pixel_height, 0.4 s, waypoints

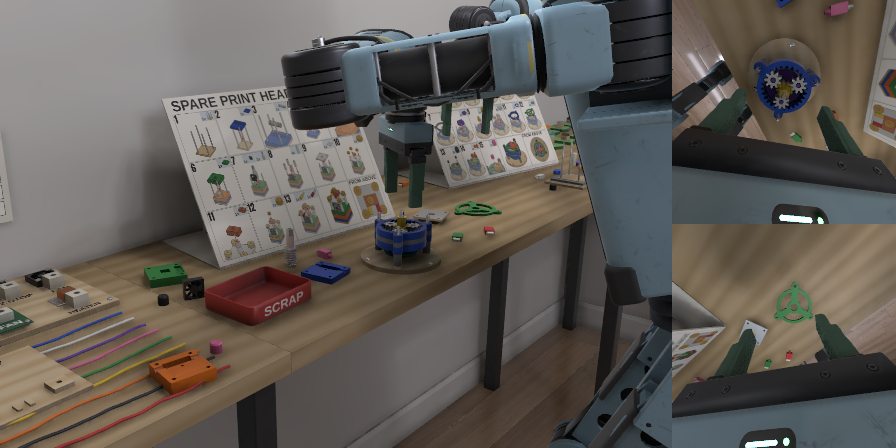R 267 262 1468, -1 100 0, 96 1 27, 76. L 110 311 1150, 0 100 -1, -31 1 95, 91. Base. Camera 429, 0 30 95, 100 0 0

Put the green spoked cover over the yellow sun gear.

R477182060499526501519 L402192119 B500500500
